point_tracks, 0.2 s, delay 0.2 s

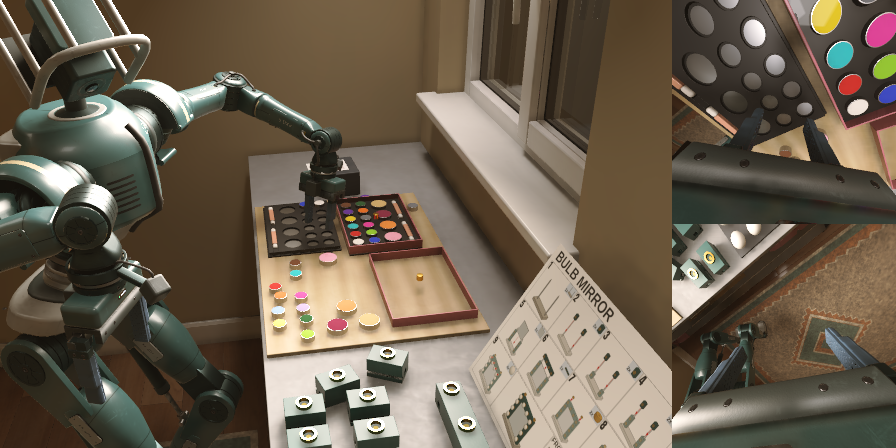R -276 175 869, 3 88 48, -21 47 -86, 110. L -43 -6 1716, -10 94 34, 78 28 -55, 57. Base. Camera 878, -3 -88 -48
0: (100.4, 281.5, 0.812)
1: (142.1, 329.7, 0.925)
2: (92.4, 395.5, 0.814)
10: (322.0, 174.9, 1.675)
11: (329.7, 225.0, 1.695)
12: (306.2, 216.5, 1.737)
base: (0.000, 0.000, 0.000)

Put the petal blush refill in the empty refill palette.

0: (100.5, 281.7, 0.812)
1: (142.2, 329.8, 0.925)
2: (92.5, 395.7, 0.814)
10: (324.4, 190.4, 1.596)
11: (337.3, 240.4, 1.628)
12: (312.7, 231.4, 1.670)
